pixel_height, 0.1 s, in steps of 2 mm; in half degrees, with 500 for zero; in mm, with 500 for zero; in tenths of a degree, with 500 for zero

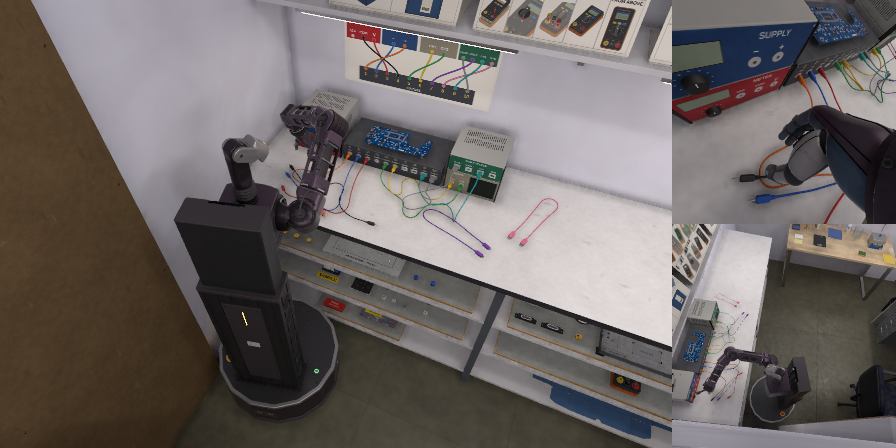R -169 1222 1450, -37 92 14, 93 37 2, 36, tips 13 15 104, 17 64 105, 4 63 105, -10 65 102, -23 66 92. Base. Camera 2125, -2 76 65, 100 3 0

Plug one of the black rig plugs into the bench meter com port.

R301148452500496497497t500503500i500497500m500498500r499496500l500497500 B500500500
